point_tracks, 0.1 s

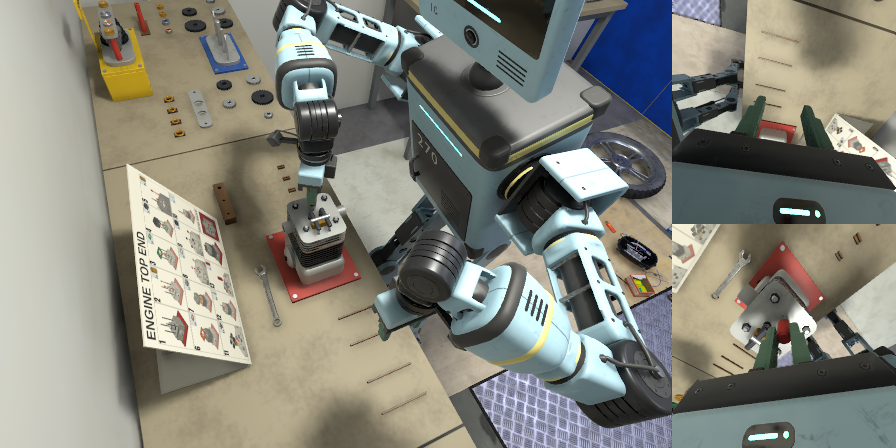R -52 -64 883, -8 59 81, 12 -80 59, 18. L 109 175 682, -8 58 81, -91 29 -30, 50. Base. Camera 920, 8 -59 -81
0: (313.3, 154.7, 0.786)
1: (310.3, 200.5, 0.872)
2: (313.0, 187.6, 0.894)
10: (415.7, 294.7, 0.585)
11: (380.6, 333.2, 0.671)
12: (416.0, 318.2, 0.692)
base: (0.000, 0.000, 0.000)

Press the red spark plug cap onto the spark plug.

0: (313.4, 155.0, 0.786)
1: (311.1, 197.7, 0.876)
2: (312.4, 190.9, 0.888)
10: (416.1, 294.5, 0.584)
11: (380.7, 333.1, 0.670)
12: (416.2, 318.1, 0.691)
